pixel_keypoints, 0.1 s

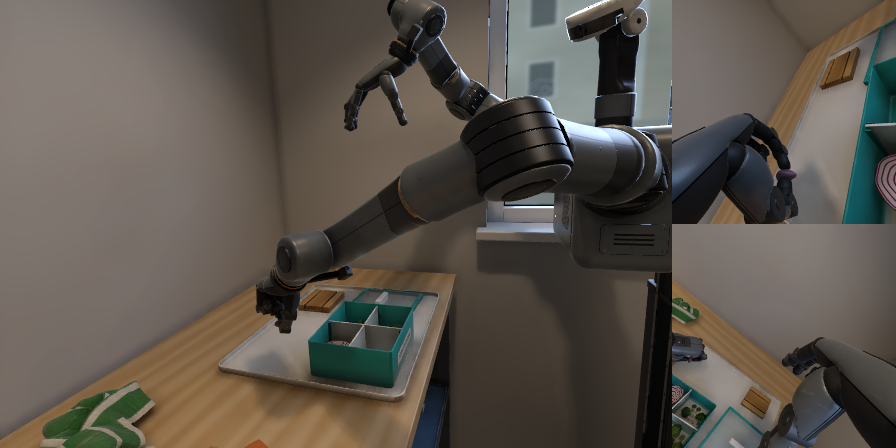R 86 -222 876, 6 98 18, -94 -1 35, 96, tips 17 -13 122, 29 106 123, 6 107 125, -18 107 121. L -114 200 799, -13 95 29, 47 32 -82, 3, tips 17 -29 107, 24 -53 109, 6 -44 68, -13 -41 60. Base. Camera 427, -6 -98 -19

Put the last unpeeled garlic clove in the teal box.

R536260501565343501513350501 L471567485462652496459644490t501498499i500505497m500500500r500499500 B500500500
